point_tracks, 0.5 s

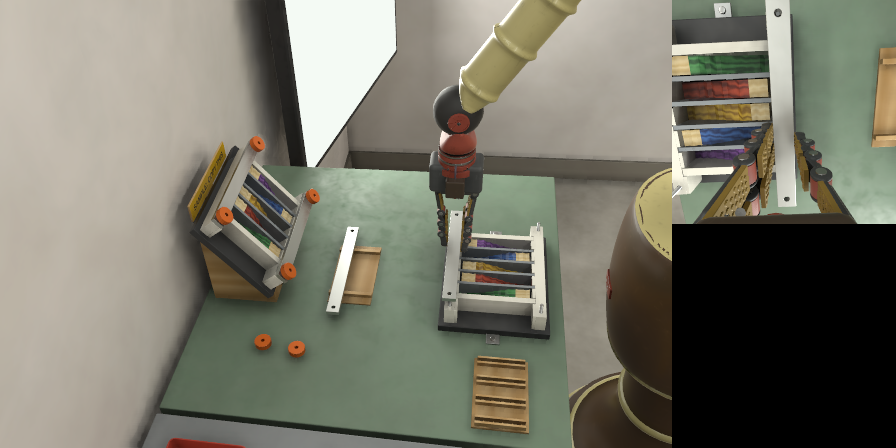R 224 23 1376, 8 76 65, -98 -6 19, 23. Base. Camera 1022, -8 -76 -65
0: (455.0, 184.8, 1.298)
1: (465.1, 235.7, 1.372)
2: (442.0, 234.3, 1.380)
base: (0.000, 0.000, 0.000)

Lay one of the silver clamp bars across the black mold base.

0: (454.8, 184.8, 1.298)
1: (462.2, 235.6, 1.372)
2: (444.5, 234.5, 1.379)
